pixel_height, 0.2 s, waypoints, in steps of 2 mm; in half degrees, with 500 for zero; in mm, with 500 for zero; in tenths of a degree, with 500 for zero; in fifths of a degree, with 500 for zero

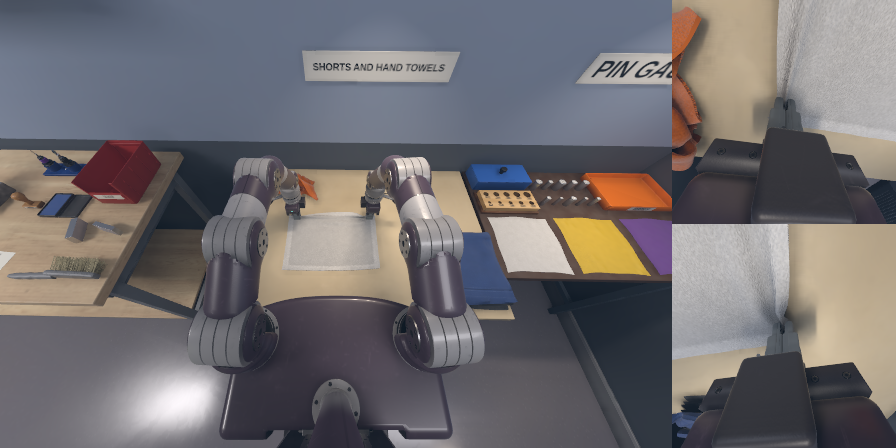R 144 801 541, 0 100 0, 0 0 100, 4. L -167 801 539, 0 100 1, 0 1 -100, 4. Base. Head 0 58. Camera 1623, 0 85 53, 100 0 0

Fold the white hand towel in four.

R369213423500500500496 L295213423500500500496 B500500500
